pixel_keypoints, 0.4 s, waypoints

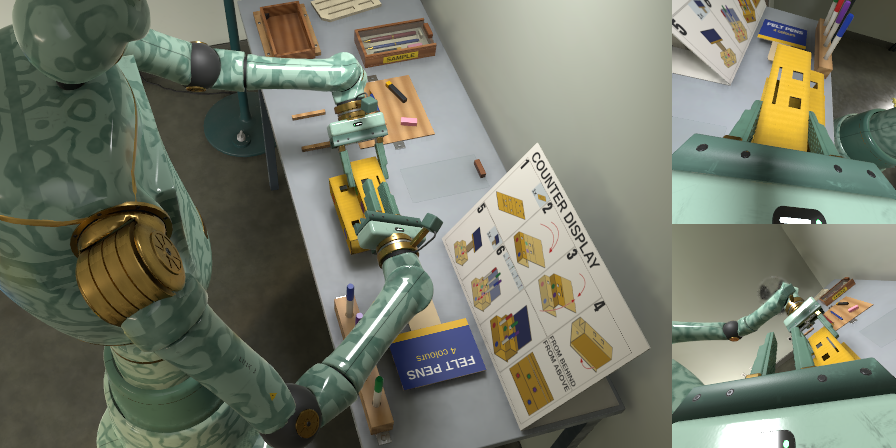R 71 -62 1284, -22 -80 55, 85 12 51, 22. L 64 -93 1457, 23 97 4, -96 23 -13, 59. Base. Camera 1268, 0 -57 -82

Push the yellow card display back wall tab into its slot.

R557529500 L519365522515455523548445523 B500500500
